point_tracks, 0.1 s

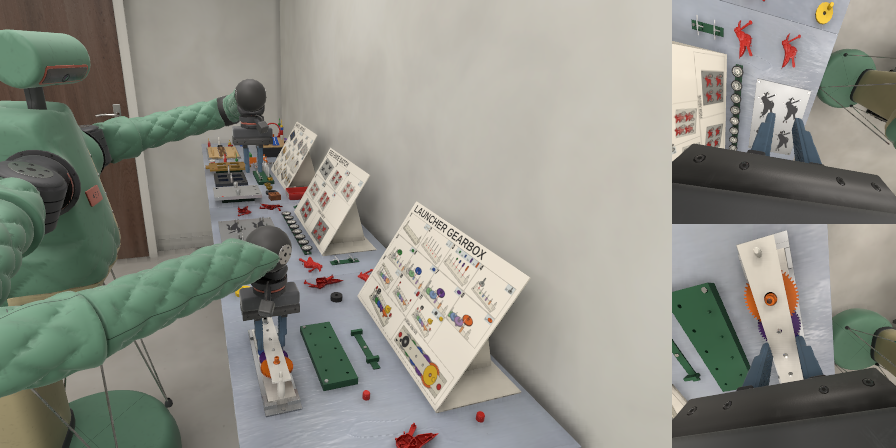R -133 240 876, -3 93 37, -95 9 -30, 33. L -245 -166 1273, -3 93 37, -95 8 -29, 25. Base. Camera 613, 3 -93 -37
0: (268.4, 289.1, 0.832)
1: (282.8, 338.0, 0.884)
2: (257.1, 342.4, 0.868)
10: (251.1, 126.2, 1.229)
11: (245.1, 167.4, 1.267)
12: (260.4, 166.7, 1.280)
base: (0.000, 0.000, 0.000)

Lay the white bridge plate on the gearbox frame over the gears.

0: (268.5, 289.4, 0.832)
1: (286.0, 337.8, 0.886)
2: (253.9, 343.3, 0.866)
